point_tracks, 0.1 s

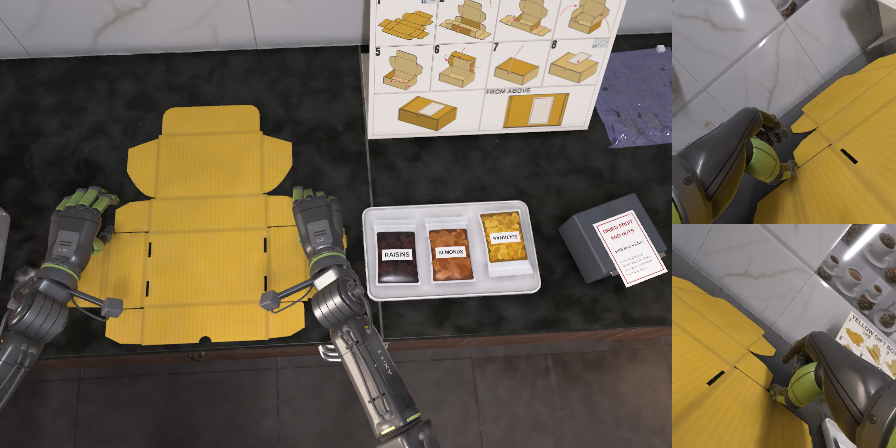R -58 -27 1030, -14 -27 95, -19 -94 -29, 23, tips 15 21 124, 15 75 125, 6 43 74, -10 40 66, -21 39 60. L -397 -13 1022, 8 -27 96, -12 95 28, 38, tips 14 -22 124, 21 -75 125, 4 -75 125, -12 -76 122, -27 -78 109. Base. Camera 1842, 1 -33 -94
0: (309.3, 226.2, 0.916)
1: (304.9, 219.3, 1.036)
2: (300.0, 196.3, 1.024)
3: (0.015, 0.021, 0.124)
4: (0.015, 0.075, 0.125)
5: (0.006, 0.043, 0.074)
6: (-0.010, 0.040, 0.066)
7: (-0.021, 0.039, 0.060)
10: (73.3, 235.8, 0.907)
11: (108.3, 231.5, 1.030)
12: (108.8, 199.8, 1.014)
13: (0.014, -0.022, 0.124)
14: (0.021, -0.075, 0.125)
15: (0.004, -0.075, 0.125)
16: (-0.012, -0.076, 0.122)
17: (-0.027, -0.078, 0.109)
base: (0.000, 0.000, 0.000)

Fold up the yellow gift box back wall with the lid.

0: (309.7, 240.3, 0.906)
1: (308.0, 246.1, 1.027)
2: (301.5, 216.3, 1.021)
3: (0.016, 0.011, 0.125)
4: (0.014, 0.075, 0.125)
5: (0.005, 0.043, 0.075)
6: (-0.010, 0.041, 0.066)
7: (-0.021, 0.039, 0.059)
10: (76.3, 250.0, 0.898)
11: (109.3, 258.1, 1.021)
12: (112.3, 219.3, 1.012)
13: (0.016, -0.012, 0.125)
